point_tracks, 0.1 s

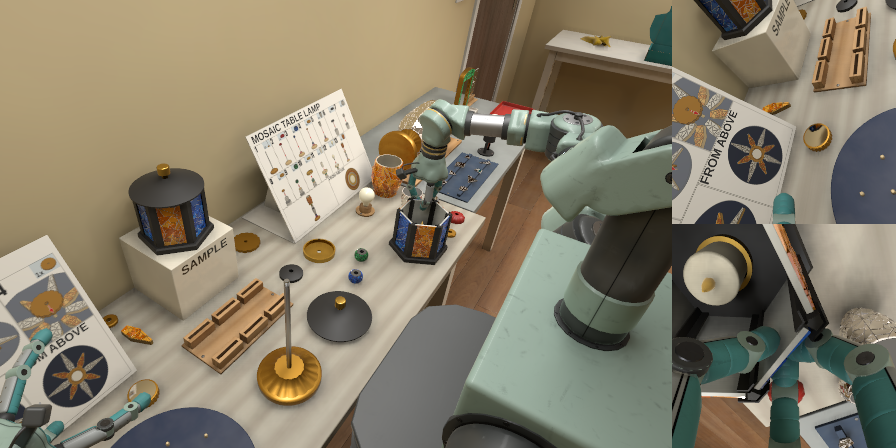R 229 -55 1188, -5 77 63, 2 -63 77, 1, tips 0 -12 145, 5 5 145, -6 4 146. L -326 213 571, 12 -33 94, 99 14 -8, 142, tips 0 82 147, 71 -41 147, -71 -41 147. Base. Camera 767, 4 -80 -60
0: (429.9, 163.1, 1.112)
1: (422.2, 204.5, 1.180)
2: (421.2, 199.7, 1.196)
3: (0.000, -0.012, 0.145)
4: (0.005, 0.005, 0.145)
5: (-0.006, 0.004, 0.146)
10: (0.6, 470.6, 0.458)
11: (138.7, 401.6, 0.564)
12: (17.9, 380.5, 0.577)
13: (0.000, 0.082, 0.147)
14: (0.071, -0.041, 0.147)
15: (-0.071, -0.041, 0.147)
base: (0.000, 0.000, 0.000)

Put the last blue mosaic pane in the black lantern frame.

0: (429.7, 163.5, 1.113)
1: (422.1, 205.3, 1.180)
2: (421.0, 199.8, 1.199)
3: (0.000, -0.014, 0.145)
4: (0.007, 0.006, 0.145)
5: (-0.008, 0.005, 0.146)
10: (0.7, 470.5, 0.458)
11: (138.7, 401.5, 0.565)
12: (17.9, 380.4, 0.577)
